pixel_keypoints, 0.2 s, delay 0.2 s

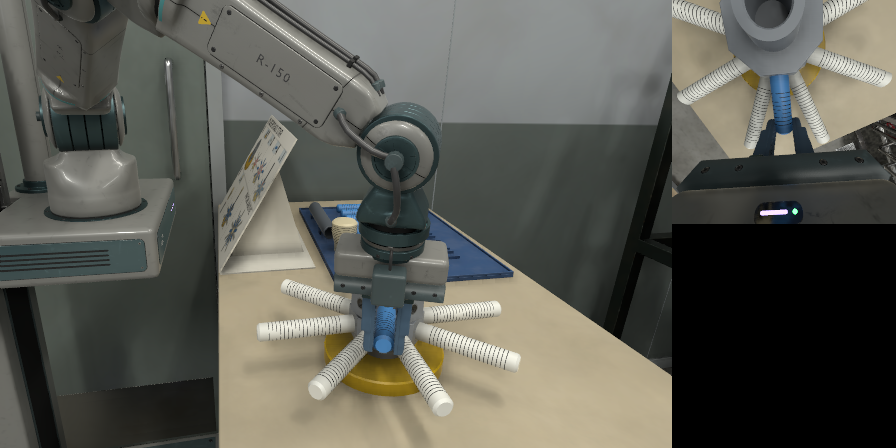R 54 130 505, -2 90 44, 99 9 -13, 22. Base. Camera 391, 4 -94 -33

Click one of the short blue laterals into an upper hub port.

R555532500521666502572676498 B500500500
